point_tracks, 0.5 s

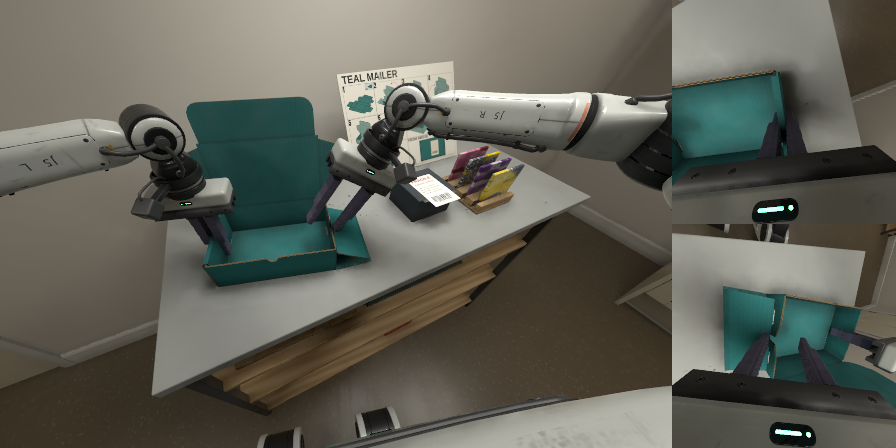R -23 -7 485, -52 66 54, -84 -26 -48, 56. L -250 54 493, 0 69 72, -99 12 -12, 9. Base. Head -10 46. Camera 420, 0 -70 -72
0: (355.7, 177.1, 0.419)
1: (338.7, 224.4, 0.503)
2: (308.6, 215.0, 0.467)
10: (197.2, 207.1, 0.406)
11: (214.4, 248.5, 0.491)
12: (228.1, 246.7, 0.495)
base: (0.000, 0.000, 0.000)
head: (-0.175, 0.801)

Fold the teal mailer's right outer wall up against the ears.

0: (380.8, 173.0, 0.422)
1: (360.7, 223.0, 0.513)
2: (319.5, 203.8, 0.451)
10: (198.5, 208.6, 0.409)
11: (217.4, 249.5, 0.494)
12: (227.1, 248.2, 0.497)
head: (-0.172, 0.801)
